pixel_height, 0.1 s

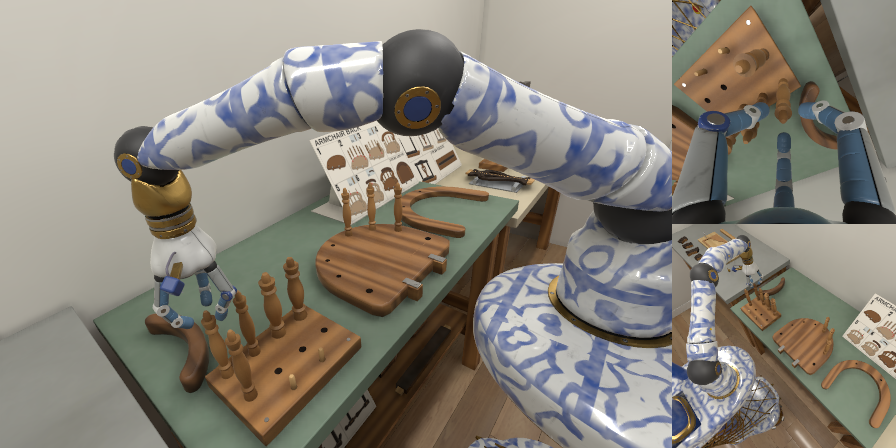R -244 357 416, 0 100 0, -96 0 27, 40, tips 0 -28 147, 24 14 147, -24 14 147. Base. Camera 537, -4 47 88, 100 9 0

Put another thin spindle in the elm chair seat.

R206319159499500500492t500505500i495497500m505497500 B500500500
